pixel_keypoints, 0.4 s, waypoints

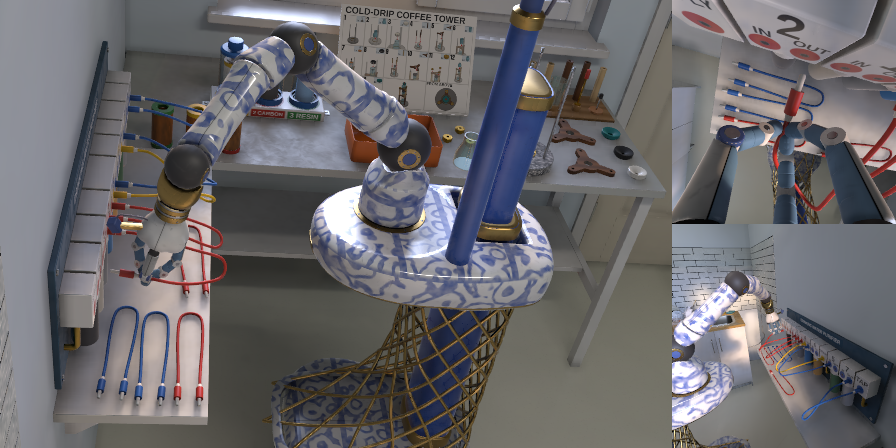R -340 94 1597, -37 76 54, 14 -53 84, 2, tips 0 -10 144, 6 6 143, -5 6 143. Base. Camera 1253, 14 -79 -59

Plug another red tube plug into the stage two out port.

R320505497304582500307575497t500515492i484489488m515488488 B500500500
